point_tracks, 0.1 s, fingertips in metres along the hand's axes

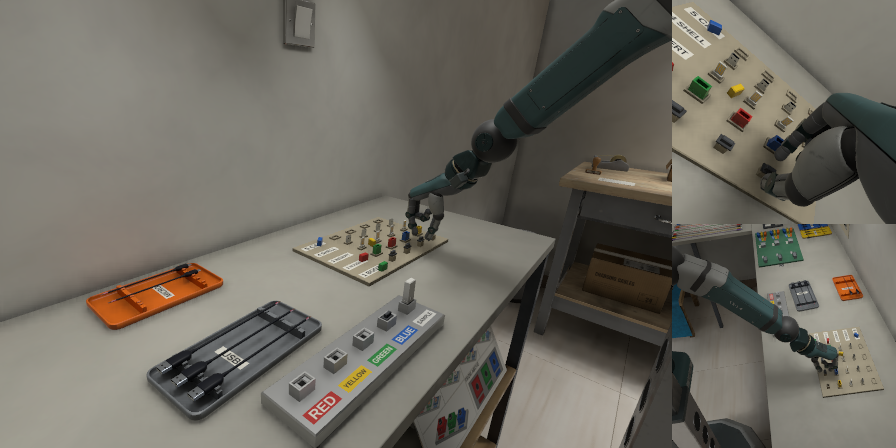R 185 17 811, -5 94 34, -67 -29 69, 9, tips 15 30 124, 15 64 125, 6 44 74. Base. Camera 328, 5 -94 -35
0: (428.2, 176.1, 0.770)
1: (426.5, 232.9, 0.801)
2: (415.4, 228.9, 0.821)
3 thumb: (0.015, 0.030, 0.124)
4 index: (0.015, 0.064, 0.125)
5 middle: (0.006, 0.044, 0.074)
base: (0.000, 0.000, 0.000)

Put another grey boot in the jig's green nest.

0: (428.1, 179.5, 0.773)
1: (426.2, 235.9, 0.805)
2: (415.3, 231.9, 0.824)
